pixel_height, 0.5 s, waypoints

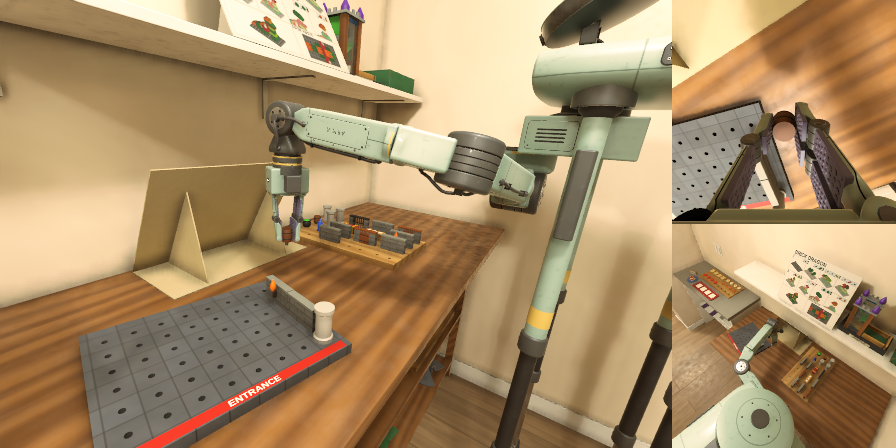R -101 227 678, 0 100 0, 90 0 43, 24. Base. Camera 355, 2 28 96, 100 -6 0

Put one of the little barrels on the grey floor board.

R286231128500500500477 B502590568
